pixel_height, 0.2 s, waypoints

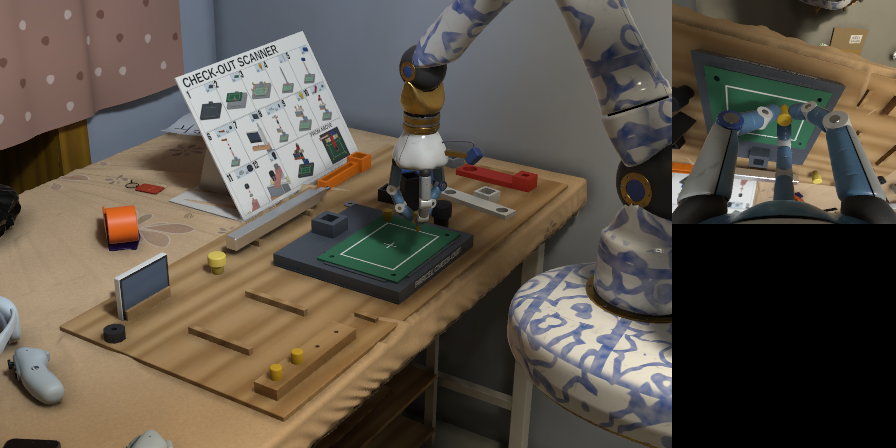R 132 706 1569, 0 100 0, -78 0 -62, 11, tips 0 -13 146, 12 7 146, -11 7 146. Base. Camera 829, 0 42 91, 100 1 0

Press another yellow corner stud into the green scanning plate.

R433205114500516500489t500518489i477488484m523486483
